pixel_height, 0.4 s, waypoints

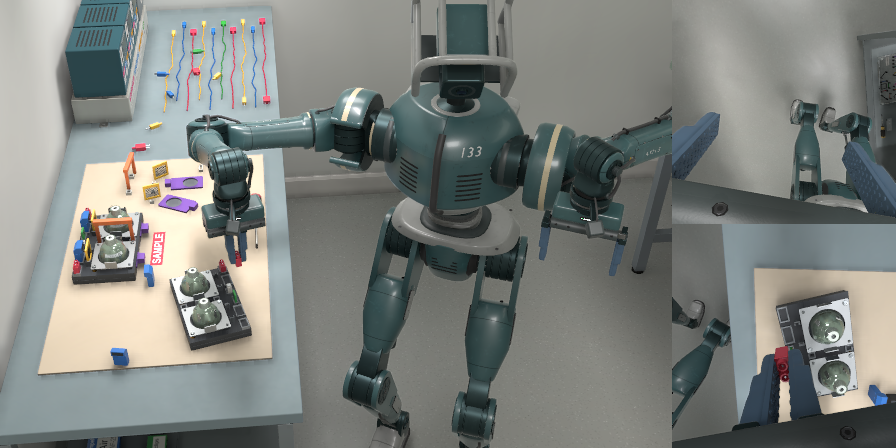R -201 1122 1345, 0 100 0, -94 0 -34, 10. L 415 1015 1199, 0 100 0, -93 0 36, 110. Base. Camera 1339, 0 61 79, 100 1 0

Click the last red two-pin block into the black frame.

R240295111500500500490 L577259324 B500500500
